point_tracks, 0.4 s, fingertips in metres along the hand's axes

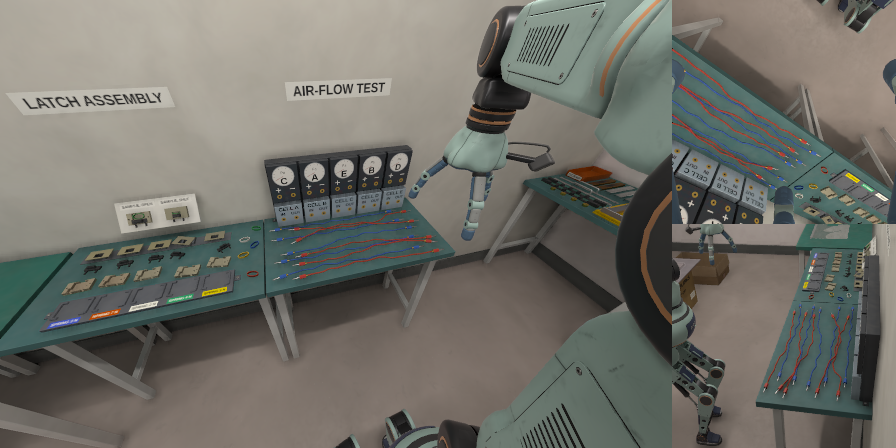R 235 -37 447, 0 77 64, -91 27 -32, 142, tips 0 -82 147, 71 41 147, -71 41 147. Base. Head -24 40. Camera 712, 0 -77 -64
0: (476.8, 145.0, 0.370)
1: (481.0, 195.3, 0.473)
2: (420.4, 214.9, 0.422)
3 thumb: (0.000, -0.082, 0.147)
4 index: (0.071, 0.041, 0.147)
5 middle: (-0.071, 0.041, 0.147)
base: (0.000, 0.000, 0.000)
head: (-0.427, 0.696)

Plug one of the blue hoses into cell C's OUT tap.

0: (474.9, 144.7, 0.375)
1: (479.6, 194.7, 0.477)
2: (419.5, 214.0, 0.426)
base: (0.071, -0.040, -0.057)
